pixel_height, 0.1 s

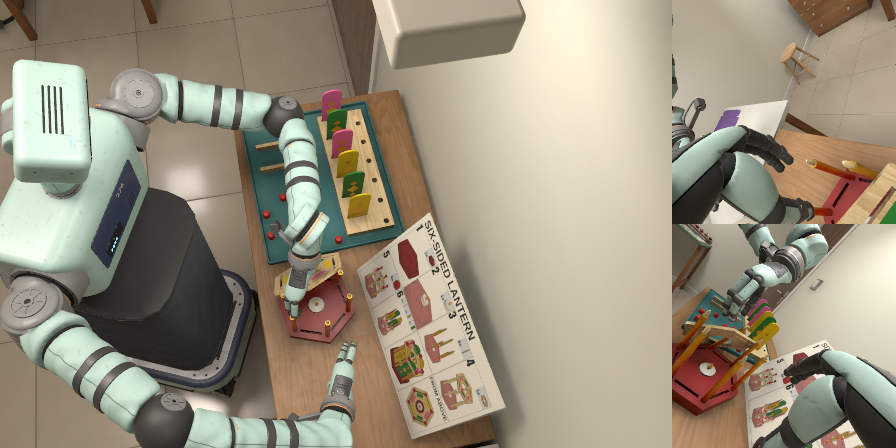R 30 1239 205, 5 95 32, 28 -32 90, 81, tips 13 -10 103, 18 89 104, 3 90 105. L -56 1239 355, 13 99 -1, 29 -2 96, 42, tips 13 -12 105, 20 -66 106, 5 -67 106. Base. Camera 1439, 1 92 39, 100 -2 0

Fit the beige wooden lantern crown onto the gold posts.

R340368200500500500500t500500500i500500500 L293286203498514489521t500510500i500489500m500491500 B500500500
